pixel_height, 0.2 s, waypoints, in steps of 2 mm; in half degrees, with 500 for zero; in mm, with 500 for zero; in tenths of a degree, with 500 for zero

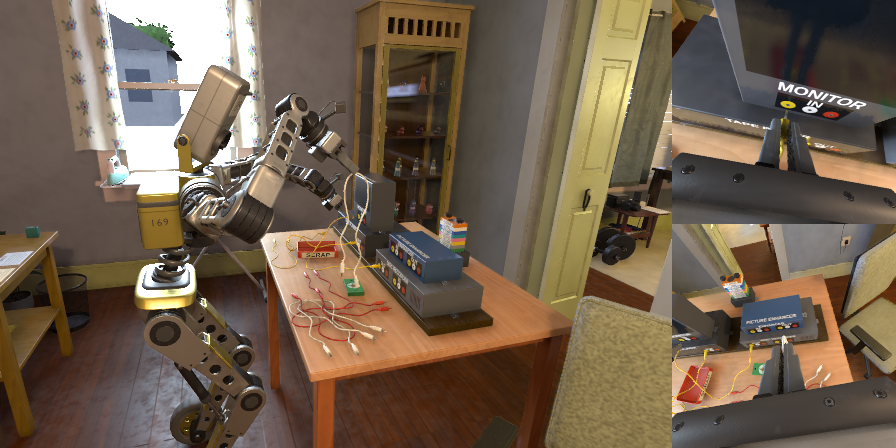R 45 181 1009, 69 67 28, 38 0 -93, 3. L 62 461 1533, 67 71 21, 30 -1 -95, 10. Base. Camera 1409, 1 31 95, 100 -2 0

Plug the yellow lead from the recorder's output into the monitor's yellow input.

R351167614499500501501 L350213475500502502490 B500500500
